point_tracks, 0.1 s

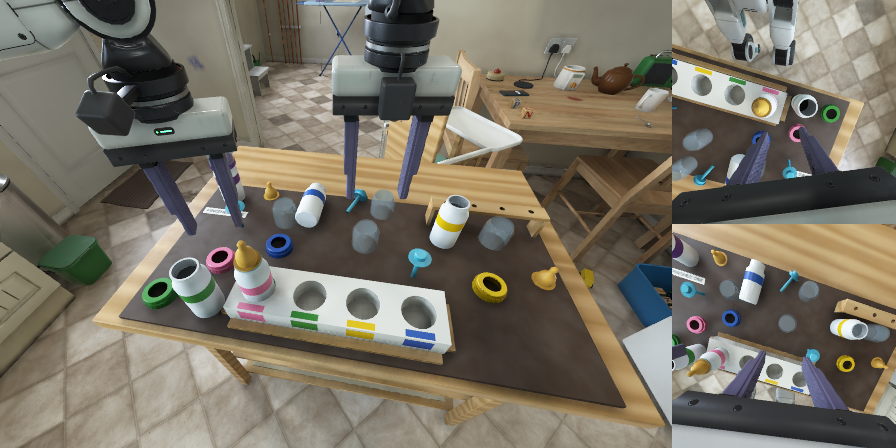R 61 -53 389, 0 70 72, 100 0 0, 67. L -184 -5 394, 0 70 71, -96 19 -19, 55. Base. Head 0 46. Camera 1309, 0 -70 -72
0: (387.5, 104.8, 0.303)
1: (346.7, 187.1, 0.389)
2: (404.9, 187.3, 0.389)
10: (179.3, 146.7, 0.308)
11: (186.0, 224.0, 0.387)
12: (238.6, 214.8, 0.401)
base: (0.000, 0.000, 0.000)
head: (0.002, 0.798)

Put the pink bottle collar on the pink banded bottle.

0: (387.7, 104.6, 0.302)
1: (346.7, 187.1, 0.388)
2: (405.0, 187.2, 0.388)
10: (182.8, 170.1, 0.351)
11: (187.2, 238.1, 0.425)
12: (236.6, 223.8, 0.448)
